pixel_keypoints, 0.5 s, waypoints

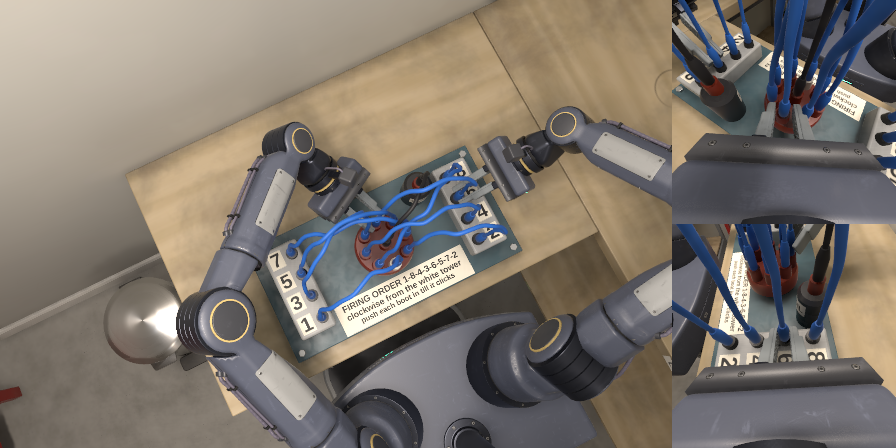R 243 -59 1079, -70 45 55, -45 -88 15, 16. L 68 -9 1052, 66 54 52, -56 82 -13, 24. Base. Camera 1138, 0 -16 -99

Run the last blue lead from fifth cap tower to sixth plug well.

R682403498631465497621437498 L492435499529502499540478499 B500500500
